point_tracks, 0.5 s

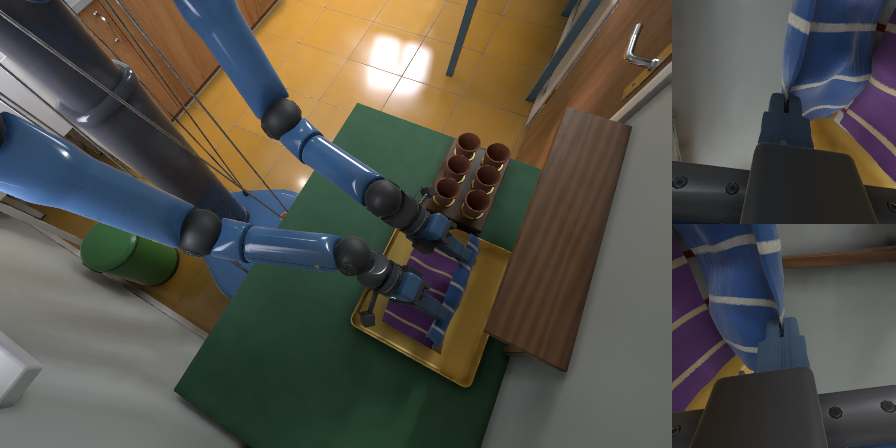R 213 182 645, 82 54 21, 33 -14 -93, 2. L 278 68 685, 82 54 20, -33 15 93, 2. Base. Camera 796, -8 -38 -92
0: (393.3, 282.1, 0.620)
1: (435.3, 310.8, 0.655)
2: (442.2, 312.1, 0.635)
10: (420.4, 224.6, 0.660)
11: (458.6, 254.5, 0.695)
12: (465.8, 254.0, 0.675)
base: (0.000, 0.000, 0.000)

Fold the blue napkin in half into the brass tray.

0: (382.7, 278.0, 0.636)
1: (419.8, 305.3, 0.683)
2: (427.1, 306.9, 0.662)
10: (410.0, 222.8, 0.676)
11: (443.4, 252.1, 0.723)
12: (450.9, 252.0, 0.702)
